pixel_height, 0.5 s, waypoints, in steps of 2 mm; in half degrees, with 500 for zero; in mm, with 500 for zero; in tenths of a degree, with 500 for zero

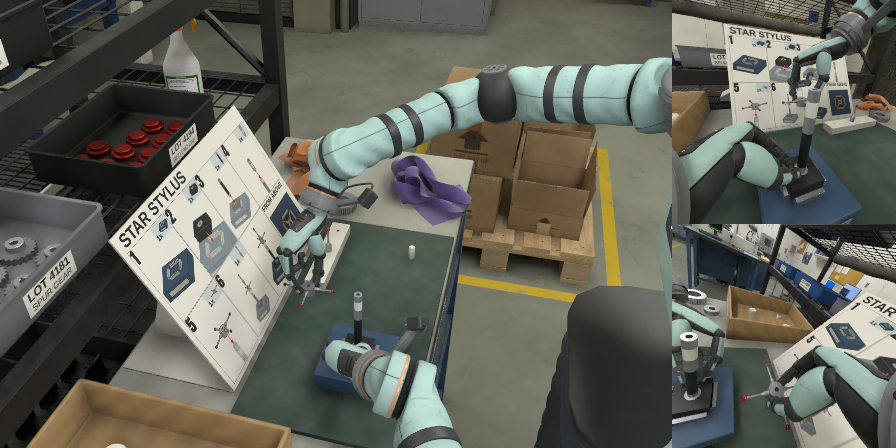R -55 665 751, 16 95 -28, -87 0 -50, 7, tips 13 26 104, 13 54 105, 5 37 55. L 16 721 665, 20 67 72, 96 0 -28, 0, tips 15 -32 105, 14 -46 105, 5 -37 61. Base. Camera 1649, -1 59 81, 100 2 0

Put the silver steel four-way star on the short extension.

R350273526499549502493t501513496i501487496m500500499 L354351462500500500500t498501499i500499501m500500499 B500500500
